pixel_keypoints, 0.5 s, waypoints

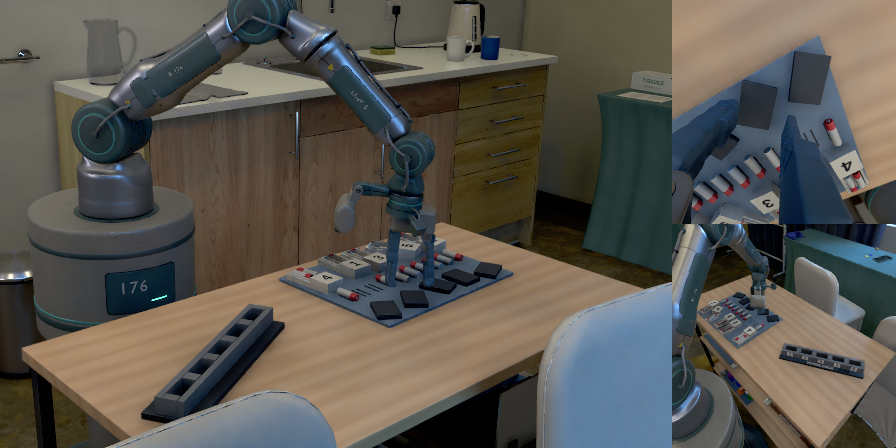R 112 105 1718, -11 94 33, -99 -10 -4, 55. Base. Camera 697, 2 -95 -32

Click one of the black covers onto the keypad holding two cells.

R573499498583589499545585496 B500500500
